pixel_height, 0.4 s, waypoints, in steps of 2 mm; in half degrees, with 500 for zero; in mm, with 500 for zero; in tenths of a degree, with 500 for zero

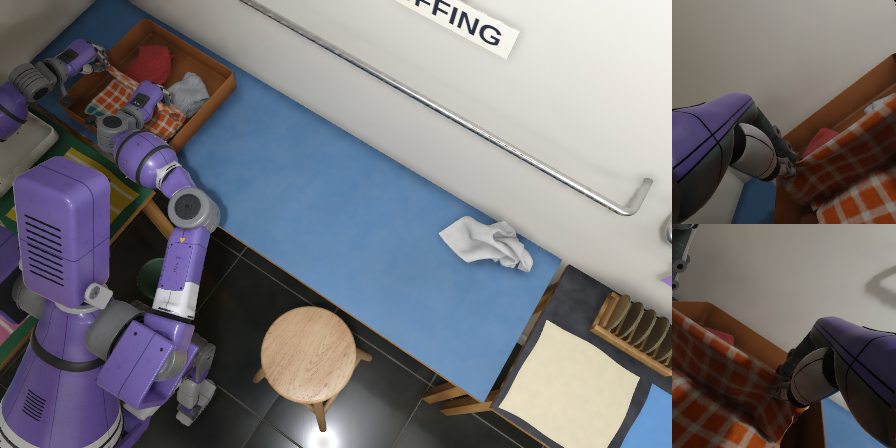R -460 1236 822, 11 89 45, 39 -45 80, 0, tips 15 39 125, 22 50 126, 6 48 126, -12 47 122. L -612 1216 919, 19 89 42, -52 45 -72, 0, tips 13 -38 126, 21 -50 125, 7 -50 126, -13 -46 122. Base. Camera 2126, 1 93 35, 100 -1 0

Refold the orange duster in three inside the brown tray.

R151116430492494499500t505538479i496477488m499488493r500500500 L095085435492494500500t507458478i497523489m498513493r500500500 B500500500
